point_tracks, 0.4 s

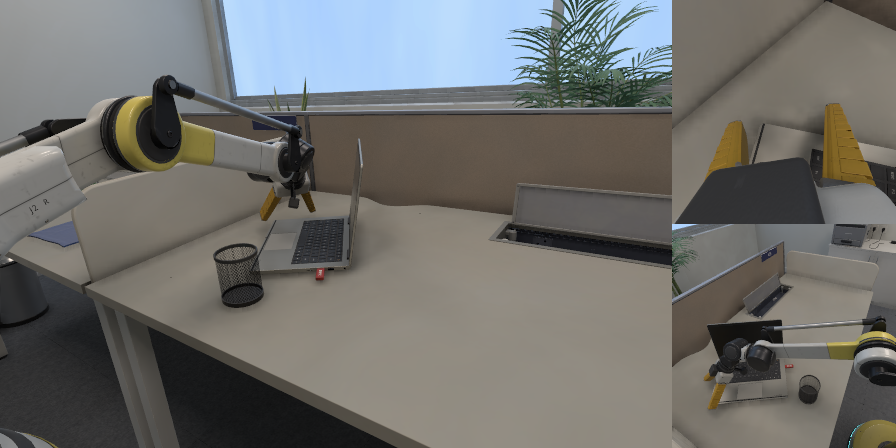R -137 -31 1218, -16 52 84, 94 -18 29, 111. Camera 407, -8 -94 -34
0: (289.7, 187.2, 1.118)
1: (264.2, 216.2, 1.200)
2: (308.9, 208.2, 1.237)

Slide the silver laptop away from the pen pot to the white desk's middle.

0: (293.8, 195.4, 1.113)
1: (267.9, 224.0, 1.195)
2: (312.7, 215.8, 1.233)
